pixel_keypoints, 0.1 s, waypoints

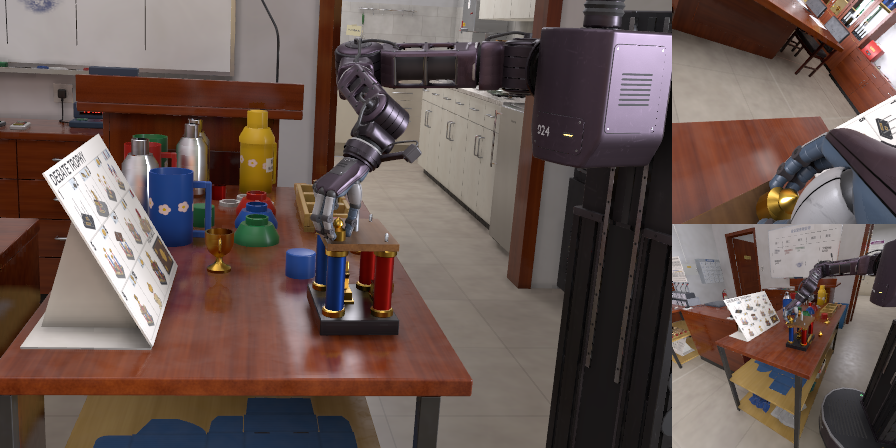R 3 12 1298, -5 97 24, -78 11 -62, 22, tips 13 21 104, 20 55 105, 5 56 105, -8 34 48, -18 34 43. Base. Camera 1245, 5 -97 -23

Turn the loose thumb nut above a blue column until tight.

R505398500505504507496514493t500498500i500503500m500503500r500500501l501500500 B500501500
